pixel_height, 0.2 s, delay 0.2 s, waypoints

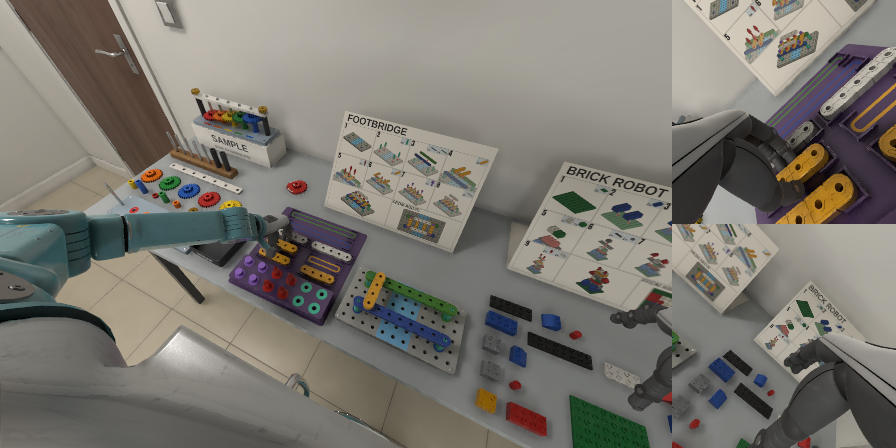R 413 416 104, 0 100 0, 43 0 90, 96, tips 15 -12 123, 21 106 124, 4 106 125. L -155 644 466, 1 100 3, -43 3 -90, 20, tips 15 -29 124, 24 -64 125, 7 -64 125. Base. Camera 669, 0 77 64, 100 0 0

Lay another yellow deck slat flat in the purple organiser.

R630356253 L281242024500499500486t500493499i499504499m499503499 B500500500
